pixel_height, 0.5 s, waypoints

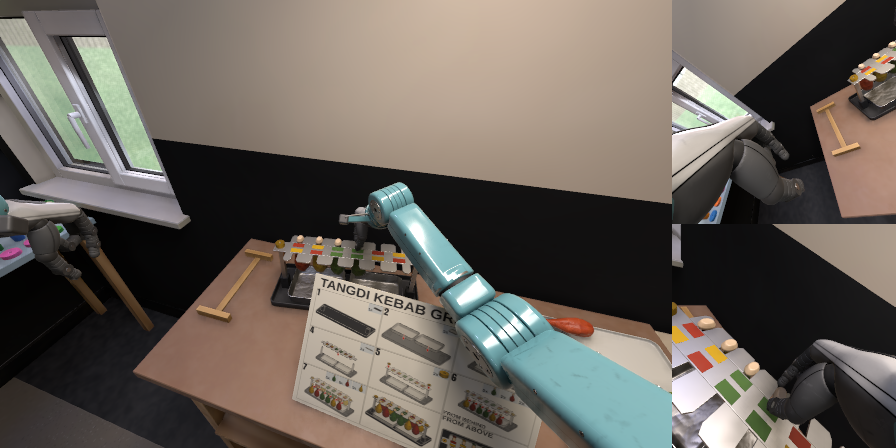R 58 465 552, -16 99 2, -3 -2 100, 11, tips 15 29 124, 15 65 126, 7 45 63. L -414 309 318, 0 100 0, 10 0 -99, 20, tips 15 -22 124, 15 -71 126, 6 -43 74. Base. Head -6 36. Camera 643, 0 59 81, 100 0 0

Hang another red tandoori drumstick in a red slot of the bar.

R356241178500500500509t500494500i500506500m500499511 L082260334t500500500i500500500m500500500
